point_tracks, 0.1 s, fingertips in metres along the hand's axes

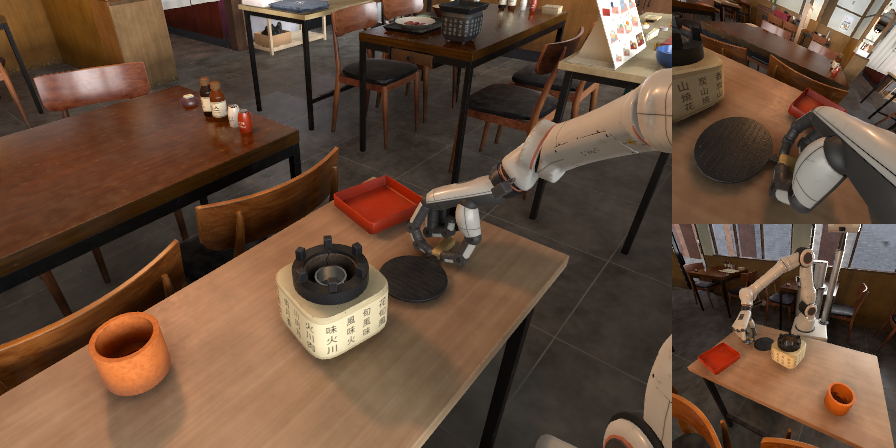R 199 67 921, -15 90 41, -72 -38 58, 5, tips 27 46 155, 31 82 157, 9 64 89, -14 62 79, -31 60 72. Camera 585, -3 -82 -57
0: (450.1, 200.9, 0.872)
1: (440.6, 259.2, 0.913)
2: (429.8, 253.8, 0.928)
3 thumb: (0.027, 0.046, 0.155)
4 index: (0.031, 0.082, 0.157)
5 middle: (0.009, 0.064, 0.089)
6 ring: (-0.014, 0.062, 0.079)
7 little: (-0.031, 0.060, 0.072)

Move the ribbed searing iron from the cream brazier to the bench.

0: (449.6, 201.7, 0.872)
1: (440.1, 259.7, 0.914)
2: (430.1, 254.8, 0.928)
3 thumb: (0.027, 0.045, 0.155)
4 index: (0.031, 0.083, 0.157)
7 little: (-0.031, 0.060, 0.073)
